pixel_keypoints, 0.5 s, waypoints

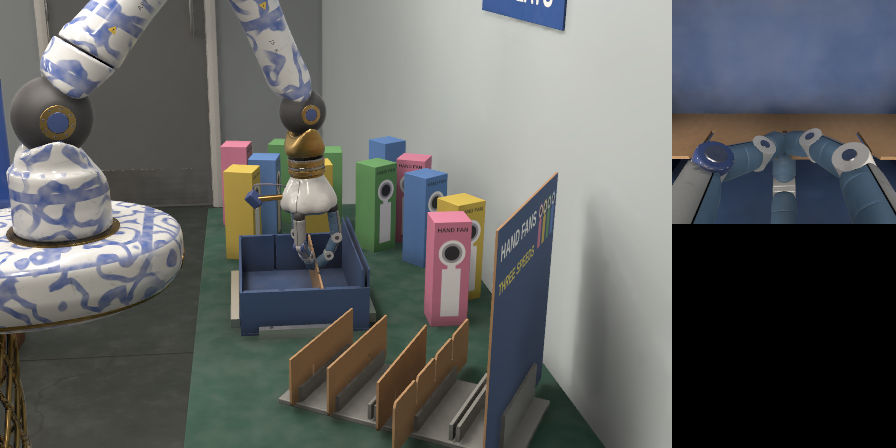R -39 61 1438, 6 95 31, 40 -30 86, 0, tips 0 -6 145, 6 3 146, -8 5 146. Base. Camera 569, 0 -95 -31

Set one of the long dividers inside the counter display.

R471451500472559495481548506t500489502i510506501m494503501 B500500500
